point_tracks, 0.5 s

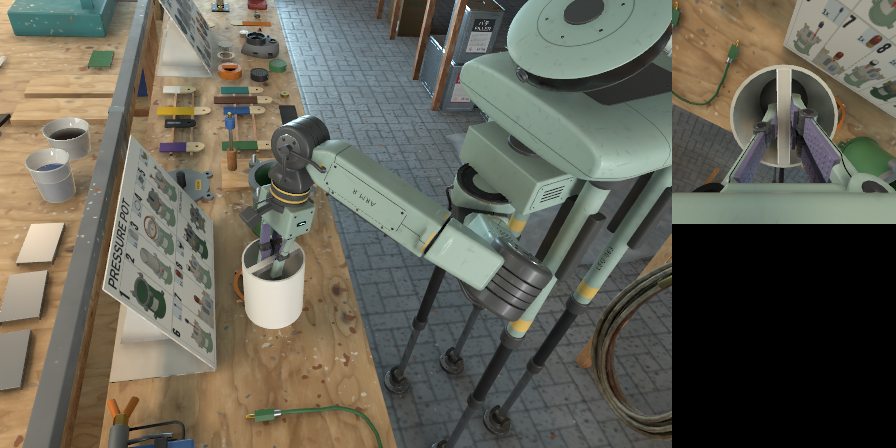R -112 72 888, -24 79 56, -65 -56 51, 12. Base. Camera 879, 10 -73 -67
0: (284.5, 208.7, 0.820)
1: (277.4, 268.8, 0.879)
2: (266.7, 257.8, 0.896)
base: (0.000, 0.000, 0.000)

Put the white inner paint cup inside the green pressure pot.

0: (276.4, 134.6, 0.794)
1: (262.8, 197.1, 0.860)
2: (260.5, 189.8, 0.874)
